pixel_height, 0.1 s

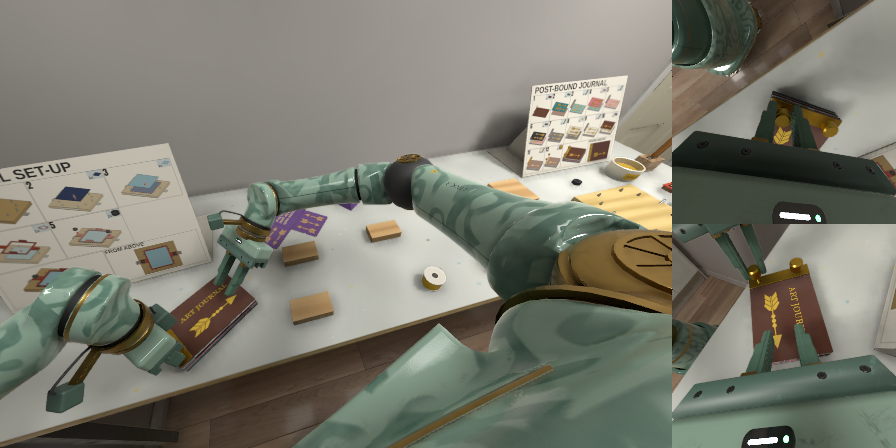R -240 476 261, -47 65 -61, -79 0 61, 30. L -299 482 124, -1 100 0, -87 -1 50, 21. Base. Head -34 47. Camera 537, 0 73 68, 100 0 0

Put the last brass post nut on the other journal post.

R225284061 L171354051500500500479 B500500500
